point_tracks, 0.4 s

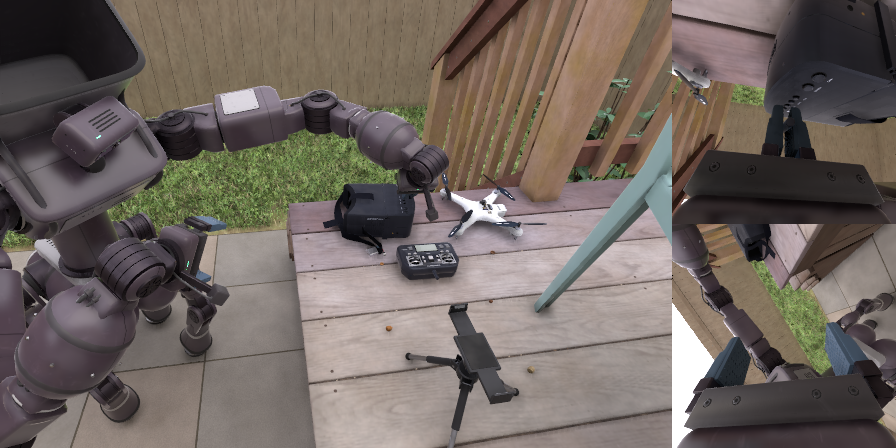R -234 47 726, 30 -9 95, -33 92 19, 93. L 195 -89 1088, -11 28 95, -99 7 -14, 7. Camera 1483, 2 -78 -63
0: (157.7, 261.2, 0.612)
1: (213.9, 220.0, 0.715)
2: (197.2, 277.2, 0.737)
10: (420.8, 172.5, 0.974)
11: (402.0, 190.4, 1.086)
12: (411.7, 189.9, 1.090)

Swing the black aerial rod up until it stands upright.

0: (157.6, 261.3, 0.612)
1: (213.8, 220.1, 0.715)
2: (197.1, 277.2, 0.737)
10: (419.8, 166.6, 0.974)
11: (403.3, 188.8, 1.084)
12: (410.5, 188.4, 1.086)
